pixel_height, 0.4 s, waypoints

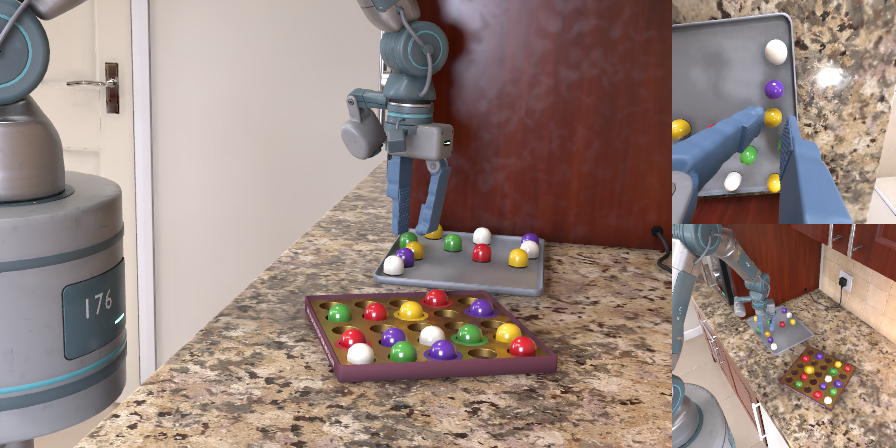R 104 310 1311, -1 100 0, -82 -1 57, 26. Camera 361, 1 23 97, 100 -2 0

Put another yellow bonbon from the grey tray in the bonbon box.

R405242025
